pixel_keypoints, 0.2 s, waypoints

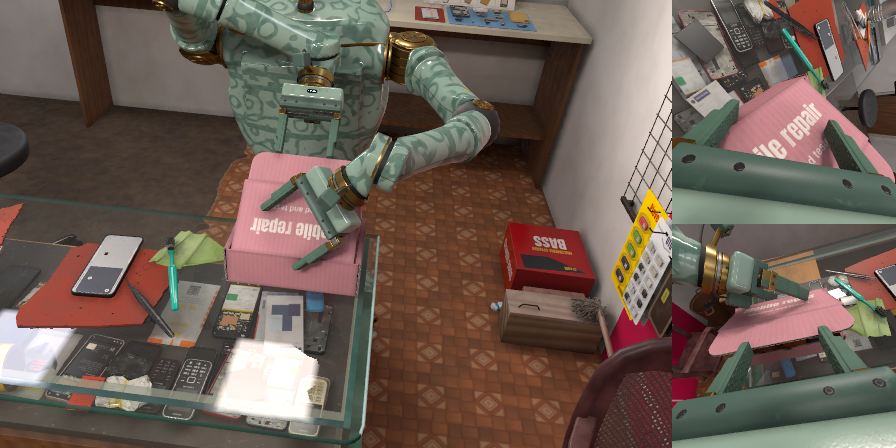R -56 -132 1014, -12 94 -31, -99 -11 6, 80. L -85 17 938, -76 53 38, -48 -85 22, 104. Base. Camera 661, 6 -81 -58

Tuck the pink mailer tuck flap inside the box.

R476324518496415519440405519 L503455500432468500464559501 B500500500
